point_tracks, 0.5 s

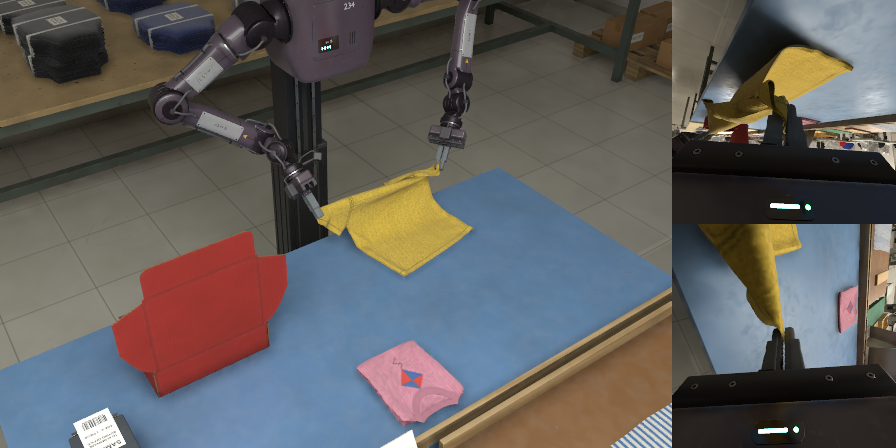R -49 -28 2068, 52 85 -2, 31 -21 -93, 2. L 321 -180 2264, -27 95 -14, 92 22 -32, 3. Base. Camera 1350, -1 -80 -60
0: (295.6, 176.9, 2.071)
1: (316.4, 214.0, 2.078)
2: (318.7, 212.2, 2.057)
10: (448.3, 128.8, 2.281)
11: (442.2, 165.6, 2.260)
12: (434.9, 164.1, 2.268)
base: (0.000, 0.000, 0.000)

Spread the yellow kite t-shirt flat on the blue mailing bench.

0: (295.5, 186.0, 2.103)
1: (315.0, 222.8, 2.114)
2: (317.4, 221.4, 2.093)
10: (446.8, 138.5, 2.312)
11: (439.6, 175.0, 2.294)
12: (431.9, 173.2, 2.304)
